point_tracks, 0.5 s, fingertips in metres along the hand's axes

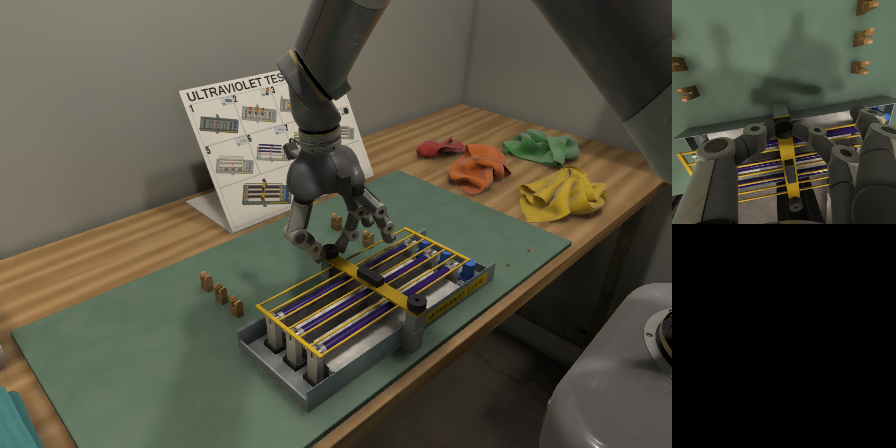R -9 34 850, 7 84 54, 84 -34 42, 19, tips 0 -22 175, 30 95 176, 0 20 177, -30 95 176. Base. Camera 565, 1 -86 -50
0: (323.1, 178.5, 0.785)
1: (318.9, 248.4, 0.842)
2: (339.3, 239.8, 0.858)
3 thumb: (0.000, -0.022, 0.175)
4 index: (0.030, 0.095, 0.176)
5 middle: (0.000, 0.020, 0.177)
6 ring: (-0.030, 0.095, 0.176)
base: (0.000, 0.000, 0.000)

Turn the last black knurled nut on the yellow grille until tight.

0: (322.5, 177.6, 0.786)
1: (322.9, 245.9, 0.846)
2: (336.4, 241.2, 0.854)
3 thumb: (0.000, 0.005, 0.162)
5 middle: (0.000, -0.021, 0.154)
6 ring: (-0.030, 0.094, 0.176)
